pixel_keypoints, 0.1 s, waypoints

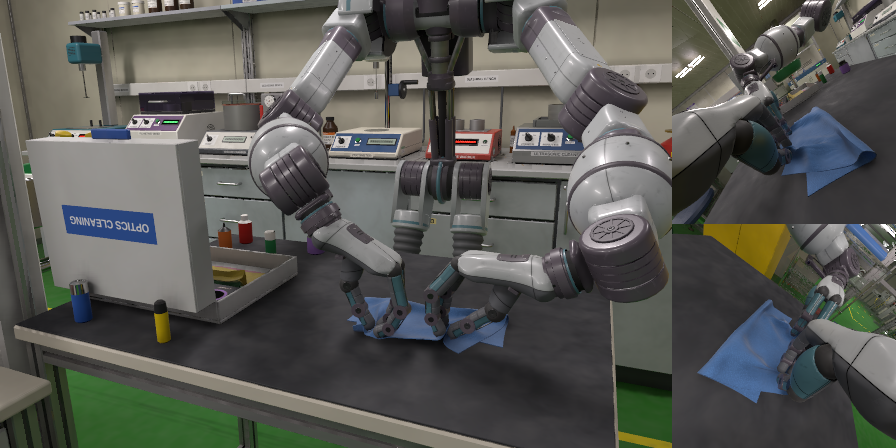R 57 153 846, 3 97 24, 91 7 -41, 2, tips 23 52 149, 30 72 152, 6 75 152. L 170 150 795, -43 80 42, 80 55 -24, 0, tips 24 -52 151, 30 -72 155, 6 -70 154. Base. Camera 377, -3 -97 -25

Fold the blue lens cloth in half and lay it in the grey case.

R535535499528644501544648499t500498501i500499500m500499501 L658555500619656500608644500t501482493i499516494m500506497 B500500500
